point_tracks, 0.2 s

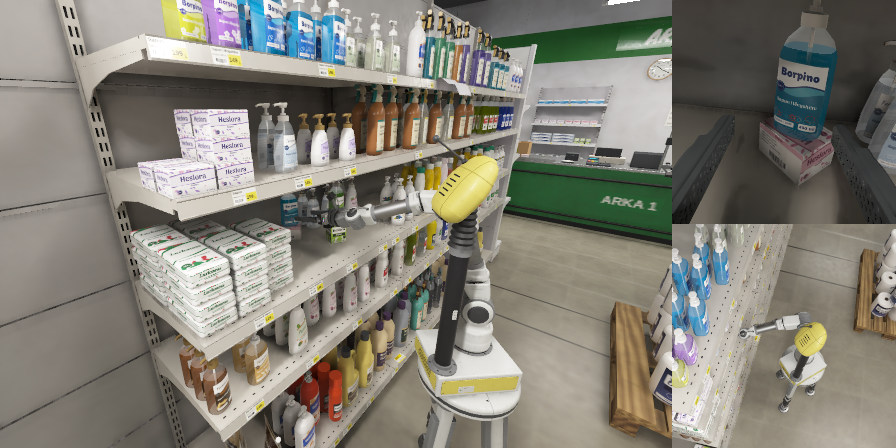R -120 -34 1215, -78 -6 62, 61 -28 74, 80. Camera 1553, 0 -93 -36
0: (327.9, 215.8, 1.140)
1: (295.9, 217.7, 1.178)
2: (313.2, 211.2, 1.252)

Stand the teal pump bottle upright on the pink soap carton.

0: (340.2, 218.9, 1.104)
1: (306.4, 221.2, 1.139)
2: (323.2, 214.2, 1.214)
